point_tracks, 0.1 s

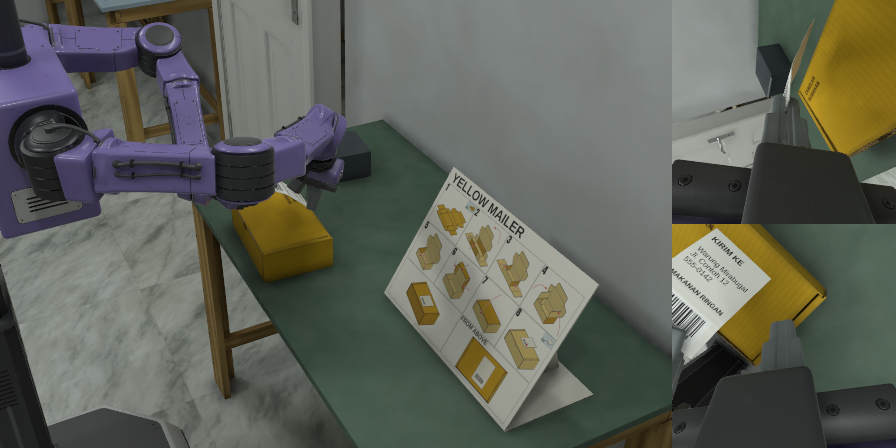R -47 -46 1718, -10 63 77, 95 30 -12, 0. L -141 -82 1747, 57 -2 82, -45 83 33, 0. Base. Camera 1091, -1 -83 -56
0: (317.3, 160.6, 1.625)
1: (307.6, 199.3, 1.719)
2: (316.8, 202.2, 1.717)
10: (228.8, 182.2, 1.649)
11: (265.4, 187.6, 1.751)
12: (269.4, 179.5, 1.744)
base: (0.000, 0.000, 0.000)

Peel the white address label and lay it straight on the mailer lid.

0: (317.1, 160.7, 1.626)
1: (307.4, 199.3, 1.719)
2: (316.5, 202.2, 1.717)
10: (228.6, 182.0, 1.650)
11: (265.2, 187.4, 1.752)
12: (269.2, 179.3, 1.745)
